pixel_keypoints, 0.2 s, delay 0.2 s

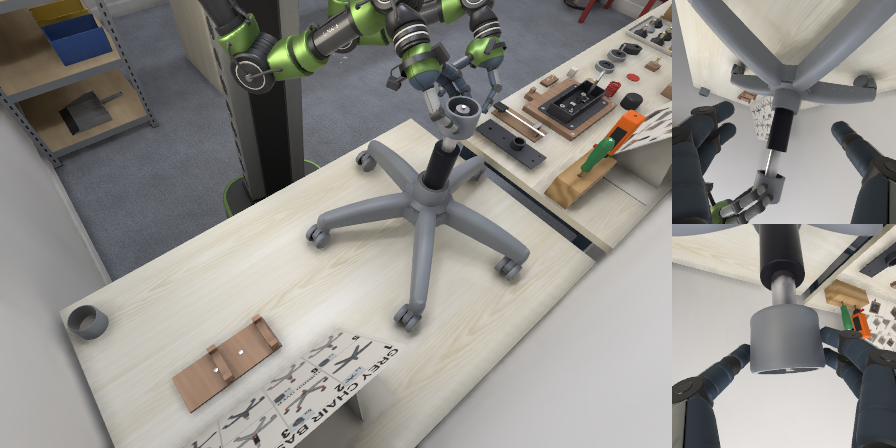R 230 -209 716, 66 62 42, 37 -76 54, 63, tips 0 -38 145, 12 41 146, -12 42 146. L 315 -308 928, -40 91 13, 91 41 -6, 95, tips 0 57 146, 12 -56 147, -12 -55 147. Base. Camera 855, 4 -56 -83

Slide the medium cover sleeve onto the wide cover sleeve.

R578292555608378558616346545t500525494i500478497m500479497 L648241500649326500604297500t500500500i500500500m500499500 B500500500
